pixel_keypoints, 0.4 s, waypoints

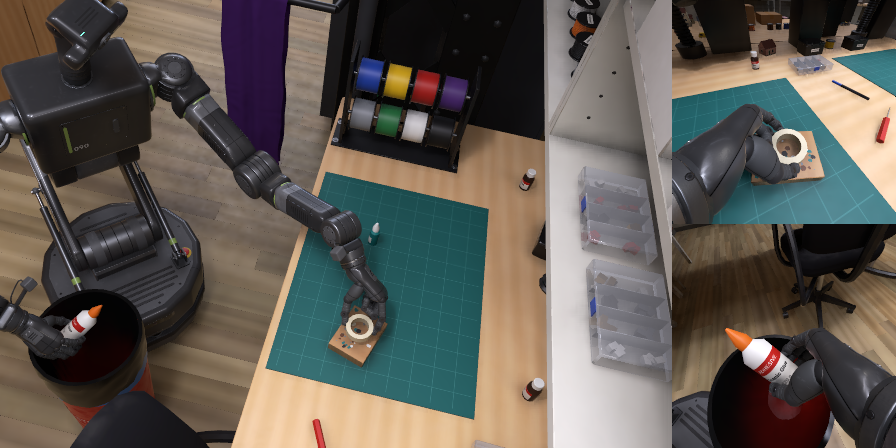R -656 269 1539, 24 8 97, 64 73 -22, 39, tips 16 19 124, 21 74 125, 4 73 125, -12 73 121, -28 69 109. L 55 228 1393, -27 93 23, -95 -30 11, 34, tips 15 -13 124, 14 -80 125, 6 -45 62, -10 -43 56, -22 -42 51. Camera 2030, 11 -62 -78

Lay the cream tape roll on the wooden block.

R206667500235649499244670501t501535488i499481495m500488497r500494498l500500500 L538575500516644499532653500t502479497i502522496m500500500r500500500l500500500
